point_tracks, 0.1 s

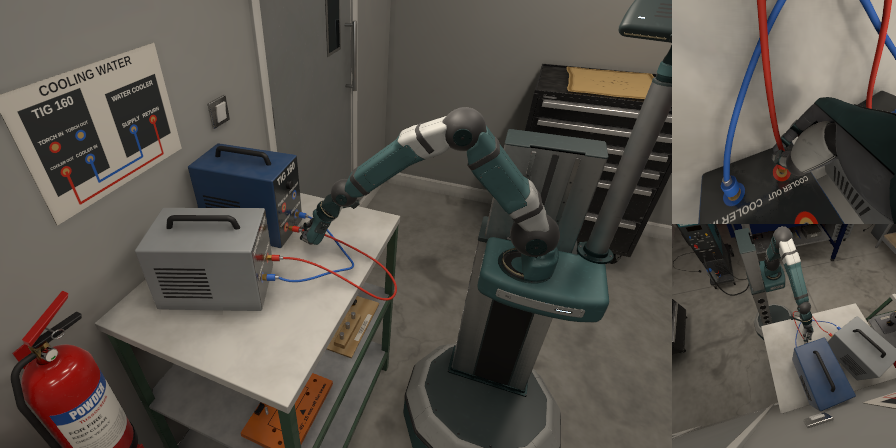R -101 21 1366, -55 -4 84, -21 97 -10, 0, tips 12 39 123, 17 49 123, 6 45 63. Base. Camera 1725, -3 -81 -59
0: (322.7, 231.8, 1.265)
1: (303.4, 226.7, 1.367)
2: (302.0, 232.9, 1.365)
3: (0.012, 0.039, 0.123)
4: (0.017, 0.049, 0.123)
5: (0.006, 0.045, 0.063)
base: (0.000, 0.000, 0.000)

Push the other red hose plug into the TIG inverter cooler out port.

0: (319.7, 230.8, 1.265)
1: (300.7, 225.6, 1.366)
2: (299.2, 231.8, 1.364)
3: (0.018, 0.060, 0.114)
4: (0.021, 0.031, 0.114)
5: (0.006, 0.045, 0.064)
